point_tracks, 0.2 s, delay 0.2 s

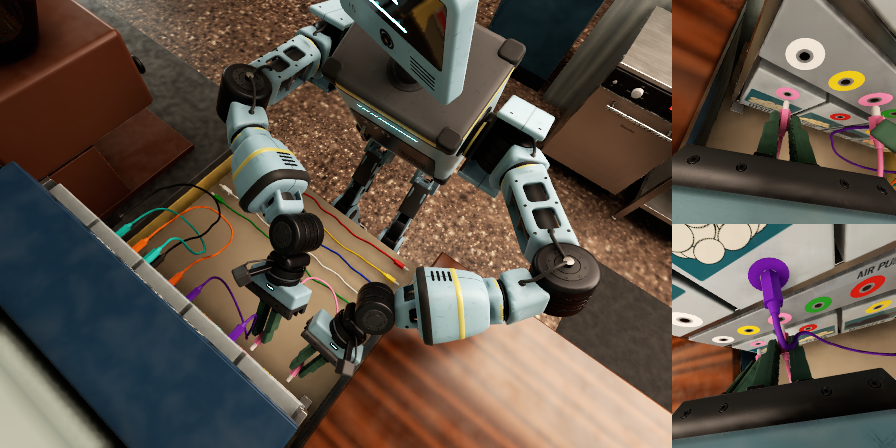R -136 201 685, -34 89 30, -77 -45 45, 14. L -70 281 724, -67 64 37, -72 -69 -9, 14. Base. Camera 899, 7 -44 -89
0: (280.7, 276.5, 0.648)
1: (268.2, 336.5, 0.677)
2: (255.8, 326.0, 0.692)
10: (340.5, 333.4, 0.680)
11: (293.2, 360.1, 0.723)
12: (305.6, 371.4, 0.726)
base: (0.000, 0.000, 0.000)

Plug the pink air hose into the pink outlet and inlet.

0: (274.5, 282.9, 0.642)
1: (259.6, 340.8, 0.674)
2: (252.3, 334.5, 0.683)
10: (335.7, 340.4, 0.674)
11: (290.7, 369.4, 0.718)
12: (298.1, 376.1, 0.719)
